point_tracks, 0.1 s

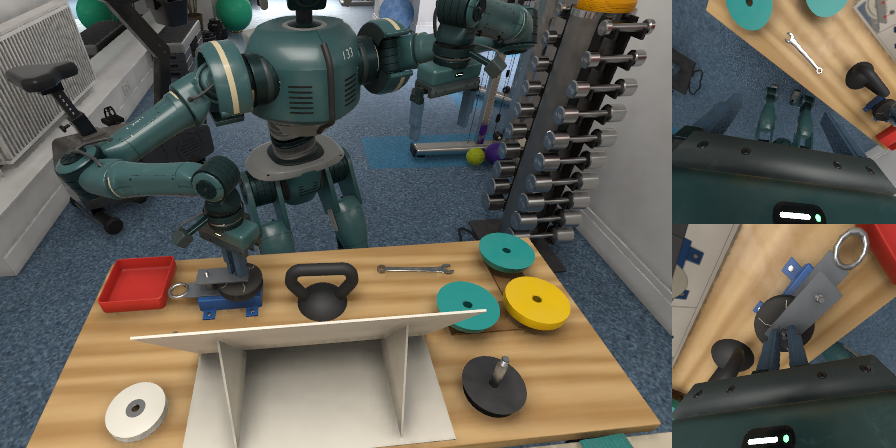R -194 88 788, 1 78 63, -86 -32 40, 12. L 200 -189 775, 0 78 63, -87 31 -38, 110. Base. Camera 655, 0 -77 -63
0: (225.3, 220.0, 0.713)
1: (242.5, 270.8, 0.782)
2: (230.1, 264.8, 0.795)
10: (449.9, 61.7, 0.700)
11: (411.6, 133.0, 0.751)
12: (463.7, 118.6, 0.800)
base: (0.000, 0.000, 0.000)

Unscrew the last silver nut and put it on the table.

0: (225.3, 219.4, 0.715)
1: (241.1, 267.5, 0.789)
2: (231.2, 267.0, 0.790)
10: (449.8, 61.7, 0.700)
11: (411.6, 132.9, 0.751)
12: (463.7, 118.5, 0.800)
